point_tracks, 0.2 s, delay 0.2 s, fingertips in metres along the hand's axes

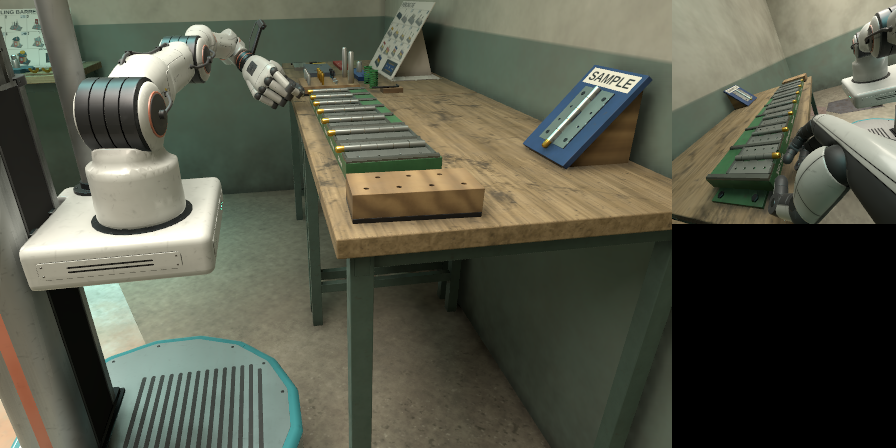R -93 -378 1407, 83 47 29, 7 43 -90, 11, tips 25 43 154, 25 90 157, 9 62 105, -14 57 94, -31 56 84. Base. Camera 1118, -2 -90 -43
0: (267.4, 71.3, 1.372)
1: (303.1, 93.3, 1.421)
2: (303.2, 95.3, 1.393)
3 thumb: (0.025, 0.043, 0.154)
4 index: (0.025, 0.090, 0.157)
5 middle: (0.009, 0.062, 0.105)
6 ring: (-0.014, 0.057, 0.094)
7 little: (-0.031, 0.056, 0.084)
base: (0.000, 0.000, 0.000)

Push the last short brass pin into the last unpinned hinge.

0: (264.5, 70.9, 1.368)
1: (300.4, 92.6, 1.422)
2: (300.5, 95.2, 1.385)
3 thumb: (0.023, 0.035, 0.154)
4 index: (0.023, 0.098, 0.156)
7 little: (-0.030, 0.056, 0.084)
